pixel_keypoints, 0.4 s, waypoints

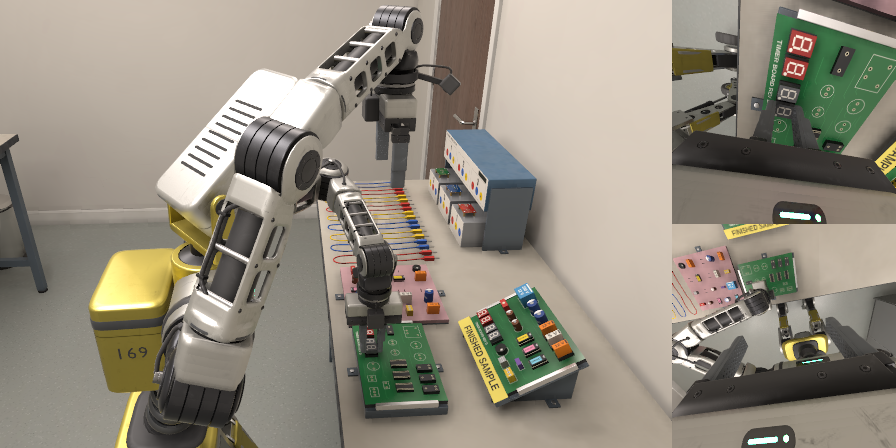R 86 -94 876, -1 89 46, 12 46 -88, 110. L 75 256 1152, -1 89 46, 100 -3 7, 24. Base. Camera 793, 1 -89 -46

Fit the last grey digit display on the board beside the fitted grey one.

R556300500 L536621508538690506529690508 B500500500
